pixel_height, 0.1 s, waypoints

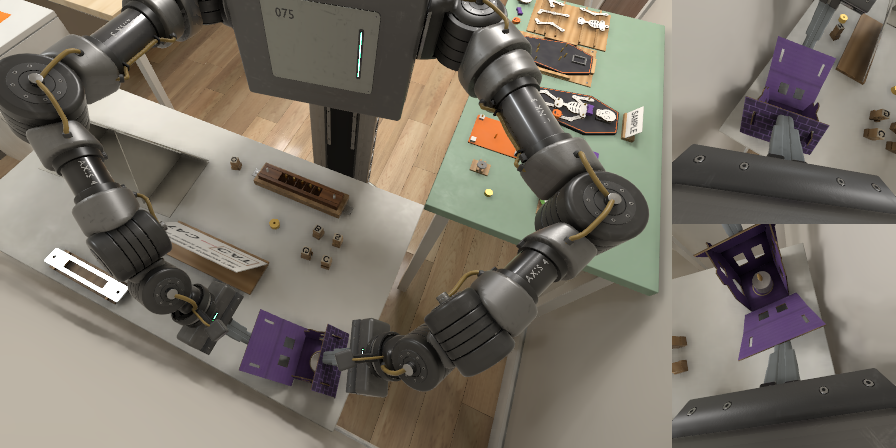R -168 691 122, 47 85 -22, -42 0 -91, 0. L -4 662 81, -64 77 7, 11 0 99, 0. Base. Camera 767, 1 88 47, 100 -1 0

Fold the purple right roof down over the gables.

R259339094499493496500 L330357105500500500501 B500500500
